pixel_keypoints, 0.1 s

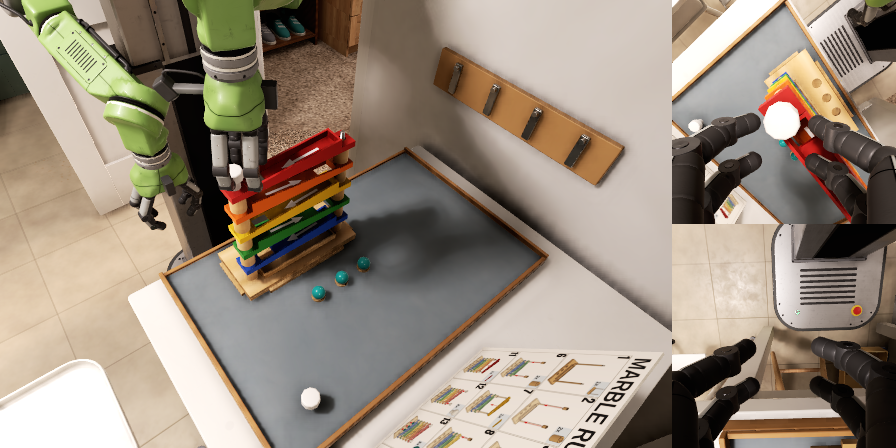R -328 -25 831, -11 59 80, 79 -44 43, 44, tips 18 -30 146, 18 30 147, -18 30 146, -18 -30 147. L -125 -76 577, -6 65 76, 0 -76 65, 38, tips 18 27 147, 18 -27 147, -18 -27 147, -18 27 147. Base. Camera 1446, 6 -65 -76

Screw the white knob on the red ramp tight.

R322418500319491498352469501t500500500i500500500m500500500r500500500 L397297511401391506417431512t500500500i500500500m500500500r500500500 B500500500
